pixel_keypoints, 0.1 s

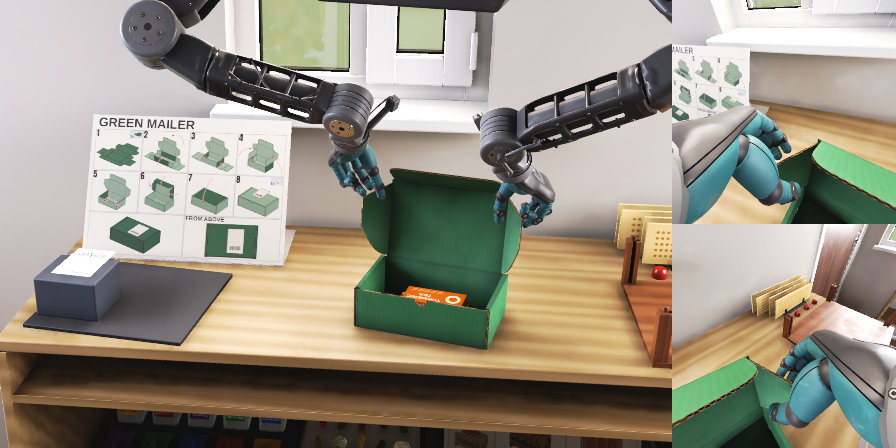R 309 -12 1763, -25 68 69, 95 1 33, 34, tips 15 23 124, 24 72 125, 6 72 125, -10 40 66. L 66 -63 1843, 43 79 44, 48 21 -85, 39, tips 15 -19 124, 24 -73 125, 6 -73 125, -10 -41 66. Base. Camera 867, 1 -92 -38

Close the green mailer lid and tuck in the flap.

R712393494668468492697469495t500497500i500501500m500502500r500500500 L500352503536439500523429501t500499500i500500501m500500500r500500500 B500500500
